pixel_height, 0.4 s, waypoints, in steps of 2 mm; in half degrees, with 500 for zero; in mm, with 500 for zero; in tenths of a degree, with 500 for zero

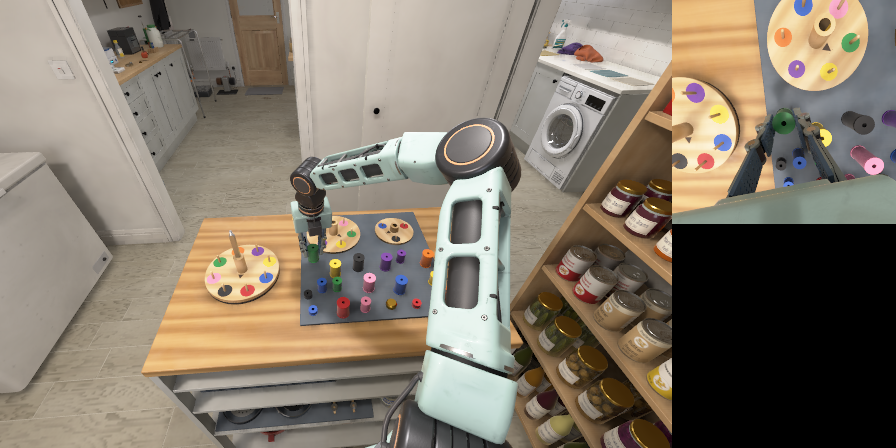R -68 620 608, -4 98 17, 97 -1 25, 32. Base. Camera 1581, 0 65 76, 100 0 0

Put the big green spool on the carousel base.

R260232497500499500496 B500500500
